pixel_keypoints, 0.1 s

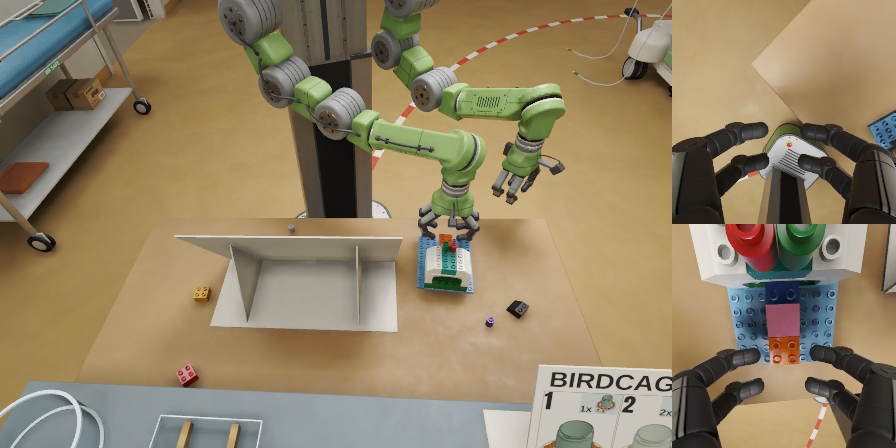R 275 25 1001, 7 69 72, -98 -8 18, 48, tips 18 -30 130, 18 34 133, -18 30 130, -18 -29 130. L 451 -79 1031, 7 68 73, -73 54 -43, 30, tips 18 23 131, 18 -23 131, -18 -23 131, -18 23 130. Base. Camera 802, -7 -68 -73

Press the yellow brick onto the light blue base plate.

R613456492619510493594508492t500500500i500496497m500500500r500500500 L686397500667461498679445502i500500500m500501500r500499500
